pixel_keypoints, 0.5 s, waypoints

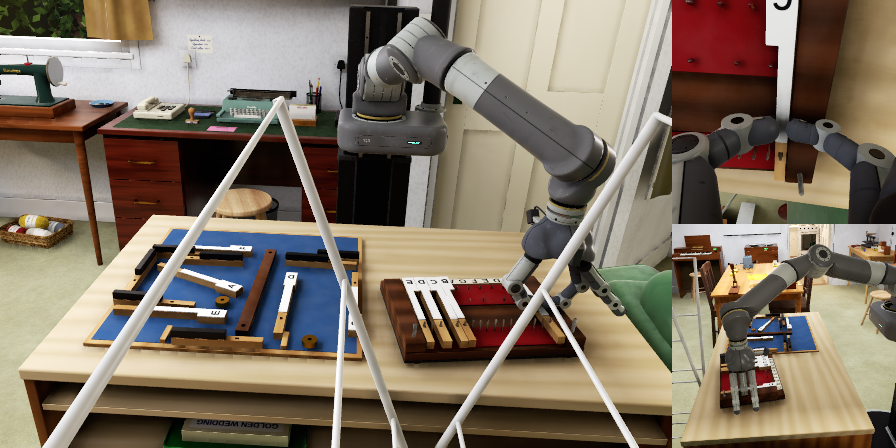R 366 148 966, -5 90 42, 99 0 11, 5, tips 0 -16 158, 30 126 156, 0 12 160, -30 126 156. Base. Camera 570, 3 -91 -42

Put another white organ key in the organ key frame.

R718534500692623499712623501t500495500i500499501m500509500r500499501
